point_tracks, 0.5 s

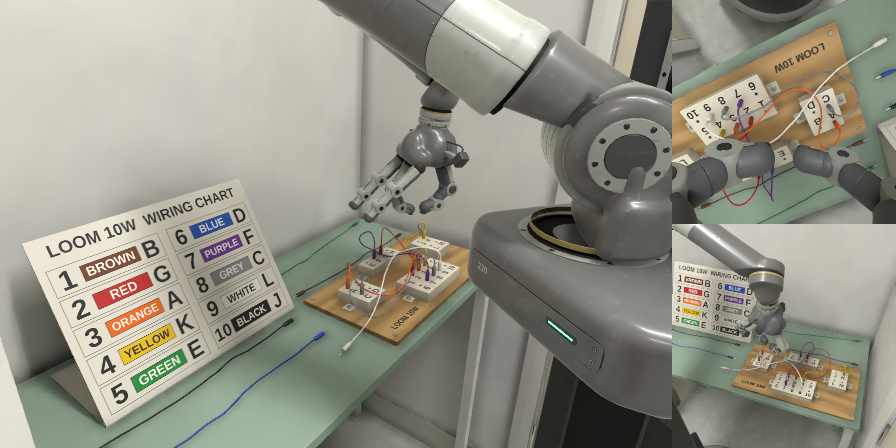R 161 -25 951, -11 91 41, -91 7 -41, 13, tips 0 -20 158, 30 125 157, 0 17 160, -30 124 157. Base. Camera 562, 1 -92 -38
0: (426.8, 152.9, 0.902)
1: (422.3, 210.2, 0.958)
2: (408.4, 211.2, 0.944)
3: (0.000, -0.020, 0.158)
4: (0.030, 0.125, 0.157)
5: (0.000, 0.017, 0.160)
6: (-0.030, 0.124, 0.157)
base: (0.000, 0.000, 0.000)

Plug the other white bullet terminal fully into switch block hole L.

0: (398.2, 168.2, 0.886)
1: (399.9, 231.1, 0.913)
2: (383.1, 230.3, 0.907)
4: (0.030, 0.124, 0.157)
5: (0.000, 0.018, 0.160)
